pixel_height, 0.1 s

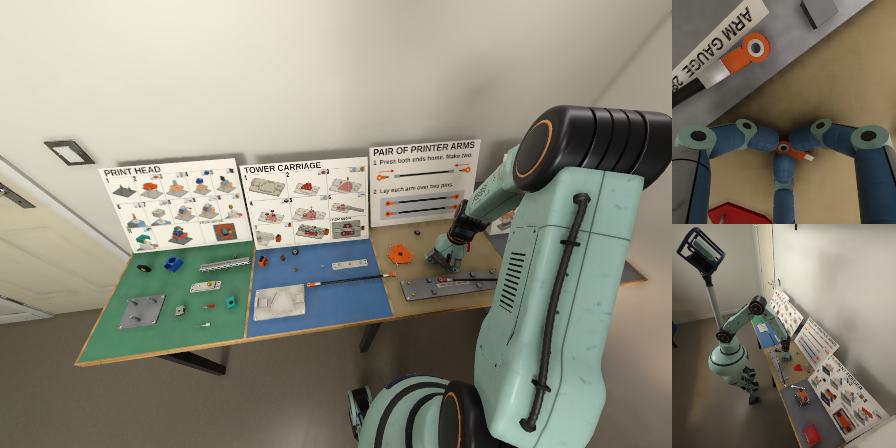R 366 697 406, 0 100 1, -53 -1 85, 11, tips 0 -14 132, 12 7 132, -12 7 132. Base. Head -8 50. Camera 696, 0 77 64, 100 0 0

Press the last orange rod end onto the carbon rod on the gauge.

R438261001500500500489t500501500i497499499m503498499 B500500500 E501500
